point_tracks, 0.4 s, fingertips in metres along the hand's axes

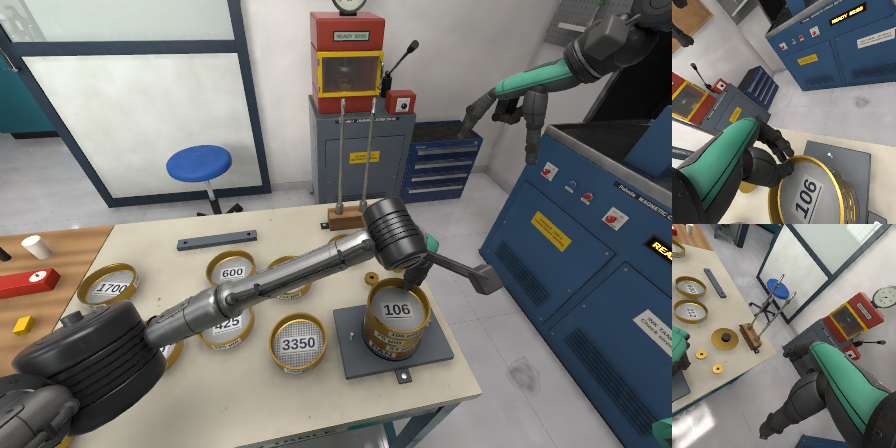R 271 -135 472, -1 74 67, -64 -52 57, 96, tips 15 -12 123, 24 105 124, 6 106 125, -10 40 66, -21 39 60. L 134 102 494, 0 74 68, -57 56 -61, 3, tips 15 -38 124, 24 -56 125, 7 -55 125, -10 -43 56, -22 -41 51. Base. Camera 1321, 2 -74 -67
0: (528.9, 63.3, 0.392)
1: (530.5, 156.3, 0.439)
2: (464.2, 131.7, 0.505)
3 thumb: (0.015, -0.012, 0.123)
4 index: (0.024, 0.105, 0.124)
5 middle: (0.006, 0.106, 0.125)
6 ring: (-0.010, 0.040, 0.066)
7 little: (-0.021, 0.039, 0.060)
10: (425.9, 232.0, 0.412)
11: (408.1, 284.8, 0.487)
12: (413.3, 276.1, 0.500)
13 thumb: (0.015, -0.038, 0.124)
14 index: (0.024, -0.056, 0.125)
15 middle: (0.007, -0.055, 0.125)
16 ring: (-0.010, -0.043, 0.056)
17 little: (-0.022, -0.041, 0.051)
base: (0.000, 0.000, 0.000)

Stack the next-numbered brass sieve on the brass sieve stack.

5 middle: (0.005, 0.106, 0.125)
6 ring: (-0.010, 0.041, 0.066)
7 little: (-0.021, 0.038, 0.061)
10: (400.5, 218.7, 0.391)
11: (383.6, 279.4, 0.461)
12: (394.2, 264.0, 0.485)
13 thumb: (0.015, -0.029, 0.124)
14 index: (0.024, -0.063, 0.125)
15 middle: (0.007, -0.064, 0.125)
16 ring: (-0.010, -0.041, 0.061)
17 little: (-0.021, -0.039, 0.056)
